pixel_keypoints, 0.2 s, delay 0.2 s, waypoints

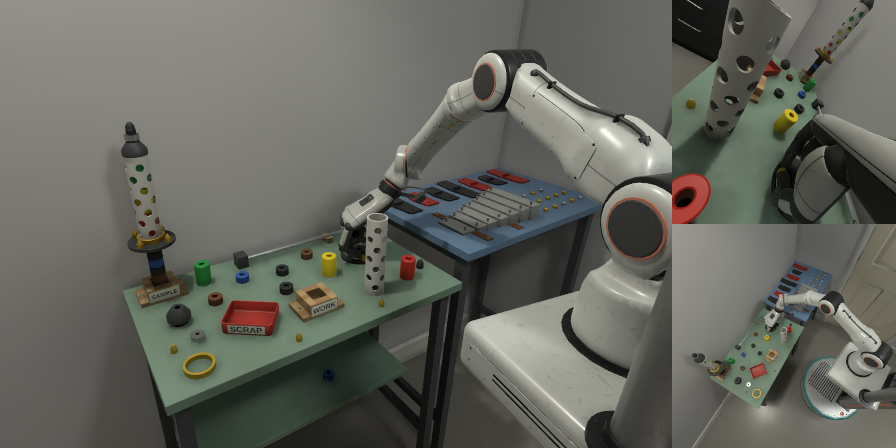R 73 95 1215, 1 90 43, -97 11 -20, 0, tips 24 52 154, 26 80 157, 9 64 89, -14 62 79, -31 59 72. Base. Camera 1330, 0 -91 -42

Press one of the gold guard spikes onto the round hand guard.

R526499504529556503522557503t502515493i502487493m500499500r500500500l501500500 B500500500
